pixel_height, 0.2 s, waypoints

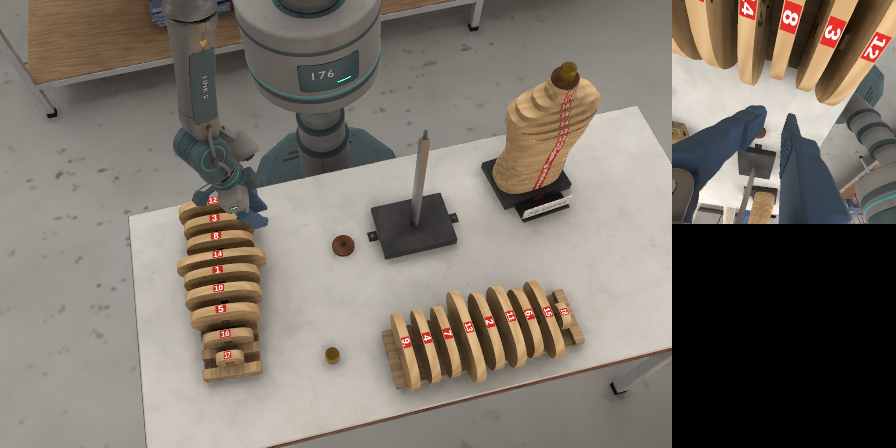R -216 1139 659, 26 96 4, -15 0 99, 24. Base. Camera 1283, -4 88 48, 100 5 0

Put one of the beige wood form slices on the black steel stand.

R258208145 B550407498
